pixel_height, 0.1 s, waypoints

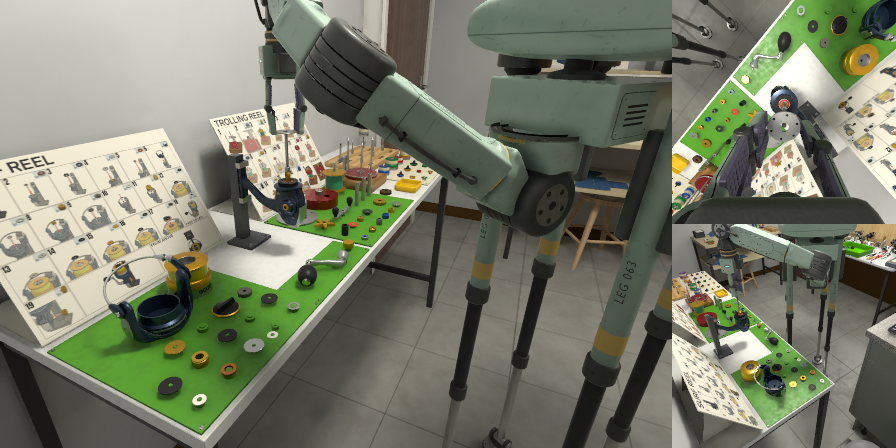R -103 141 820, 0 100 0, -95 0 -32, 41. Base. Camera 431, 0 41 91, 100 -1 0

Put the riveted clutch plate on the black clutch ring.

R285141253501500500494 B500501500
